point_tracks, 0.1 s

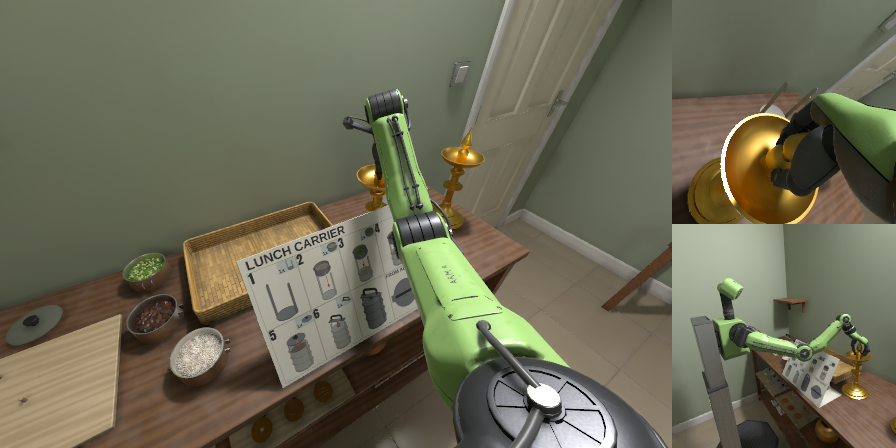R 127 -148 752, 1 80 60, 36 -56 75, 23, tips 14 30 123, 22 69 125, 4 67 124, -12 63 122. Base. Head -33 40. Camera 641, 0 -77 -64
0: (383.7, 129.0, 0.680)
1: (377.7, 174.7, 0.736)
2: (381.1, 168.4, 0.768)
3: (0.014, 0.030, 0.123)
4: (0.022, 0.069, 0.125)
5: (0.004, 0.067, 0.124)
6: (-0.012, 0.063, 0.122)
base: (0.000, 0.000, 0.000)
head: (-0.577, 0.699)

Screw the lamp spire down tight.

0: (387.1, 129.8, 0.677)
1: (377.8, 173.7, 0.741)
2: (381.2, 169.9, 0.761)
3: (0.020, 0.056, 0.113)
4: (0.020, 0.050, 0.119)
5: (0.005, 0.060, 0.122)
6: (-0.013, 0.062, 0.122)
